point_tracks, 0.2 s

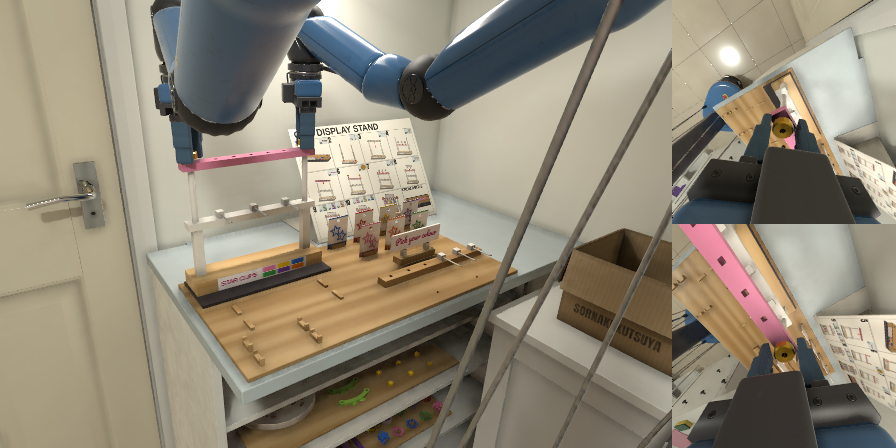R -64 -172 954, -3 93 37, -23 -36 90, 37. L -262 -126 826, -2 93 37, 8 -37 93, 36. Base. Camera 483, 2 -93 -37
0: (304.5, 79.3, 0.910)
1: (306.6, 142.6, 0.928)
2: (301.9, 137.2, 0.979)
10: (181.8, 83.0, 0.781)
11: (194.2, 149.2, 0.852)
12: (182.6, 156.3, 0.800)
base: (0.000, 0.000, 0.000)

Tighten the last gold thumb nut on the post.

0: (304.2, 79.4, 0.909)
1: (312.5, 142.3, 0.934)
2: (295.9, 137.5, 0.974)
10: (181.6, 83.0, 0.781)
11: (186.6, 149.4, 0.849)
12: (190.3, 156.3, 0.802)
